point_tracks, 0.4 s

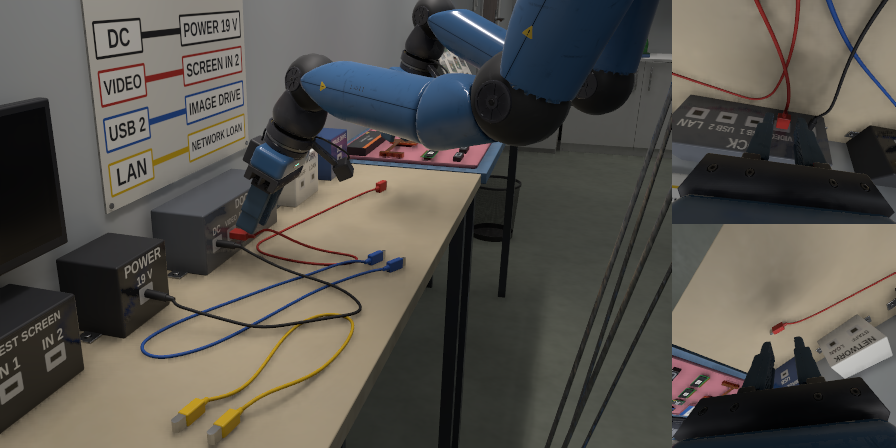R 114 -171 1308, -25 85 47, -77 12 -62, 30. L -121 -8 1020, -41 81 43, -33 31 -89, 31. Base. Camera 389, 0 -95 -33
0: (414.9, 71.8, 1.252)
1: (404.8, 131.7, 1.324)
2: (385.9, 132.7, 1.293)
10: (283.4, 147.7, 0.968)
11: (245.1, 222.8, 0.997)
12: (260.0, 212.3, 1.043)
base: (0.000, 0.000, 0.000)

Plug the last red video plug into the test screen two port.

0: (405.1, 74.8, 1.279)
1: (404.5, 137.3, 1.337)
2: (380.0, 135.1, 1.324)
10: (287.5, 124.3, 0.955)
11: (248.6, 201.2, 0.984)
12: (263.5, 191.5, 1.029)
